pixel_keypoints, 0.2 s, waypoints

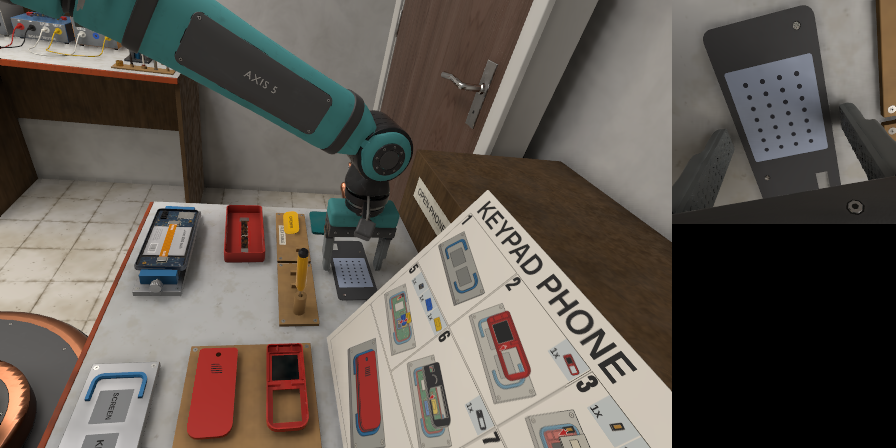R 29 69 668, -13 81 57, -98 -2 -20, 83. Camera 450, 15 -81 -57

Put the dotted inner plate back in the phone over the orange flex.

R527474502542557502487557502
